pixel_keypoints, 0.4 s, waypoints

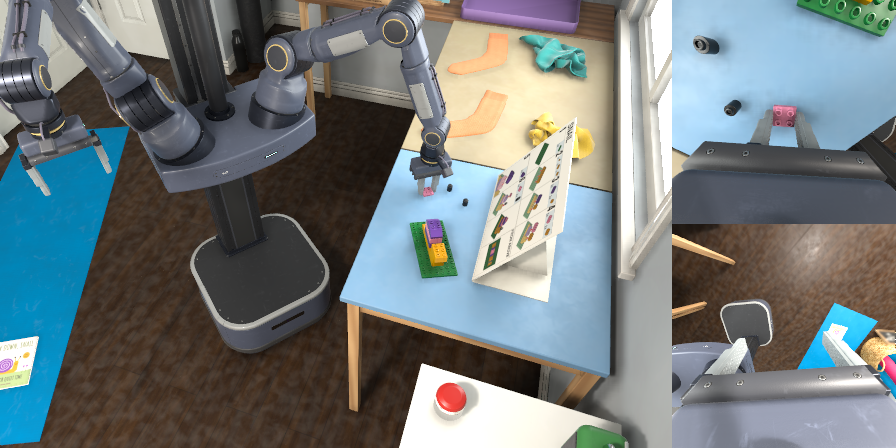R -521 -94 1033, 3 65 76, -86 40 -32, 110. L 276 -106 1556, 3 66 75, -97 21 -15, 31. Base. Camera 1886, -3 -66 -75

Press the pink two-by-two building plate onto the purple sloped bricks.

R215358500 L594399496587445498593443495 B500500500
